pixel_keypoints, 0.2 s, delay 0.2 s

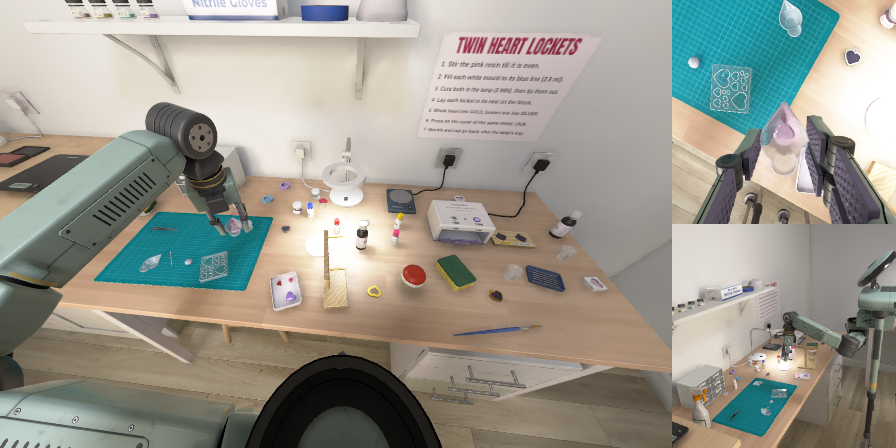R -249 2 541, -7 58 81, 91 -30 29, 41. Base. Head 4 45. Camera 575, 0 -71 -71

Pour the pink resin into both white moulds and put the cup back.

R338438570350493561373484555 B500500500
